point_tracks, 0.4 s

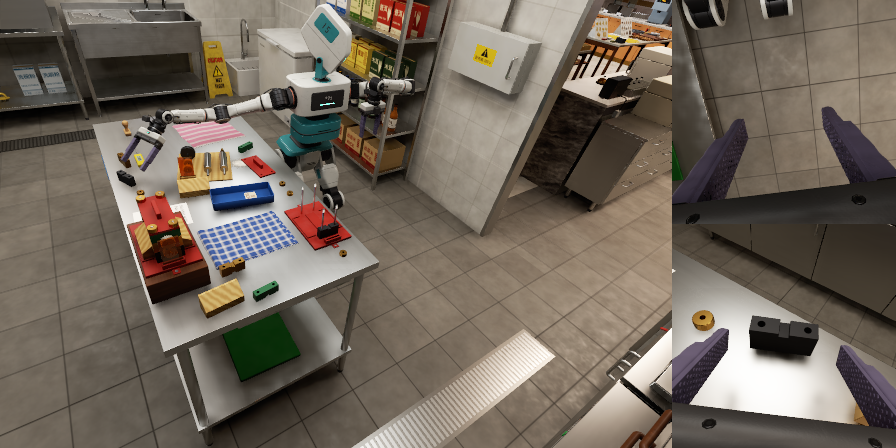R -911 -272 1653, -46 87 -16, -85 -39 35, 116. L 172 -481 1949, -10 77 63, 83 -28 48, 80. Base. Camera 1005, 10 -77 -63
0: (147.3, 140.3, 1.672)
1: (142.9, 167.6, 1.630)
2: (122.9, 157.6, 1.677)
10: (371.1, 110.7, 1.873)
11: (374.7, 130.9, 1.973)
12: (359.7, 134.0, 1.926)
base: (0.000, 0.000, 0.000)

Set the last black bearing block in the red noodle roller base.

0: (141.6, 149.7, 1.665)
1: (137.0, 177.5, 1.622)
2: (117.1, 167.0, 1.669)
10: (371.0, 110.8, 1.873)
11: (374.7, 131.0, 1.973)
12: (359.7, 134.0, 1.925)
